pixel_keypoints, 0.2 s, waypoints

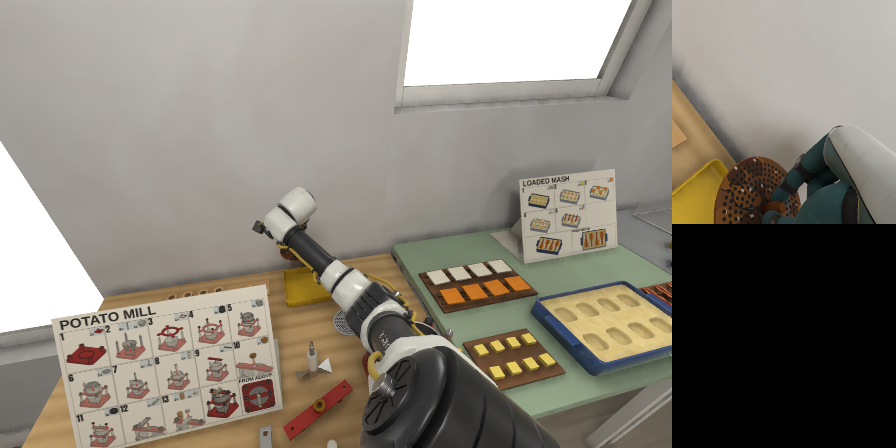R -121 62 878, 15 77 62, -47 -49 73, 0, tips 16 36 124, 17 57 126, 6 45 63, -10 43 56, -22 42 51. Base. Camera 746, 0 -83 -56

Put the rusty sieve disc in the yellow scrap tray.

R455494523465541524464537516t501512496i502488496m500500501r500500500l501499500 B500500500
